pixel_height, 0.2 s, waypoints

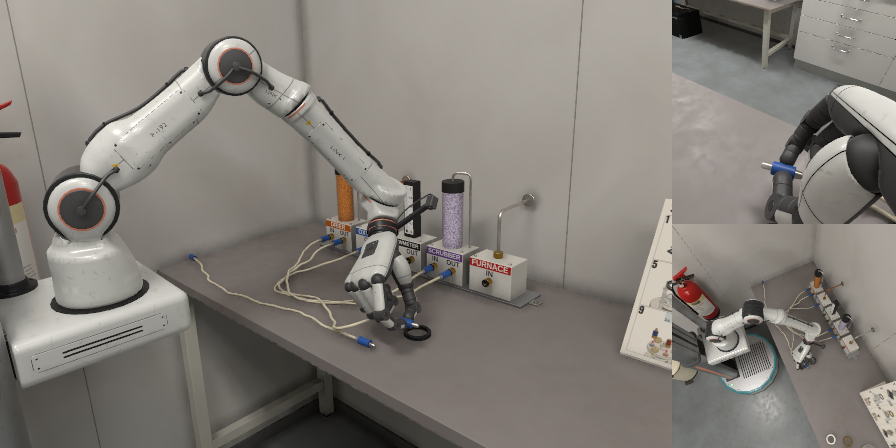R 108 500 956, 34 89 -30, -61 -4 -79, 0, tips 25 52 153, 26 81 156, 9 64 88, -15 61 79, -32 60 72. Base. Camera 549, -2 29 96, 100 5 0

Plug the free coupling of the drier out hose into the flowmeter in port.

R397314054502481502500t504525487i504477486m500500500r500500500l500500500 B500500500
